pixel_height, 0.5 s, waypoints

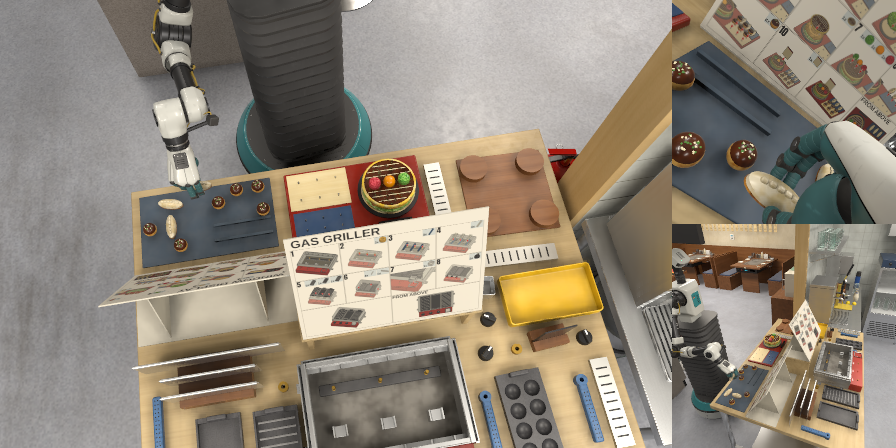R -407 1468 702, 0 100 0, 18 0 -98, 21, tips 15 29 124, 24 66 125, 7 65 125, -10 42 57, -22 41 51. Base. Camera 1538, -2 93 37, 100 2 0

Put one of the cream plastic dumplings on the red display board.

R199185070500500500486t501514496i499492498m500492497r499500500l501499501 B565585536
